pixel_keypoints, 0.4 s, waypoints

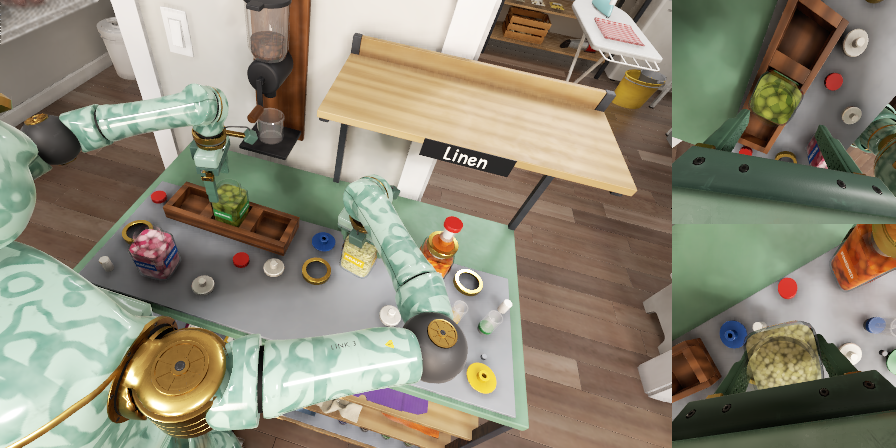R 65 48 858, 3 46 89, 86 44 -26, 80. L -283 -101 876, -10 64 76, -4 76 -65, 92. Base. Camera 802, 11 -65 -75

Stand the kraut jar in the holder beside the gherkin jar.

R486462493472489491505512499 L338394417358484428345432423 B500500500
